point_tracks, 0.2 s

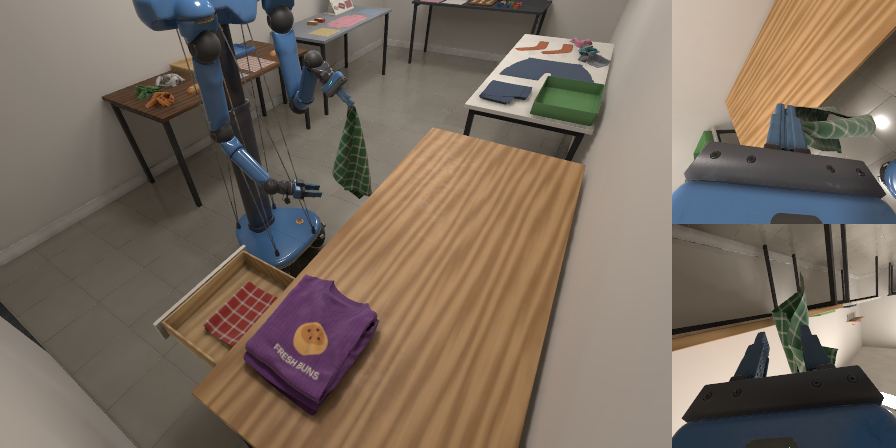R -85 -158 1635, 94 5 34, -22 -66 72, 45. L 59 -498 1406, 67 73 9, -68 56 47, 2. Base. Camera 1798, -4 -73 -68
0: (292.5, 187.7, 1.593)
1: (318.4, 194.1, 1.611)
2: (315.9, 186.0, 1.658)
10: (329.7, 79.3, 1.395)
11: (347.5, 103.8, 1.411)
12: (351.3, 99.8, 1.401)
base: (0.000, 0.000, 0.000)

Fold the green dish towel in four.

0: (296.4, 189.4, 1.604)
1: (322.4, 194.2, 1.620)
2: (319.4, 186.3, 1.667)
10: (329.7, 79.3, 1.395)
11: (347.8, 103.6, 1.411)
12: (351.1, 100.0, 1.401)
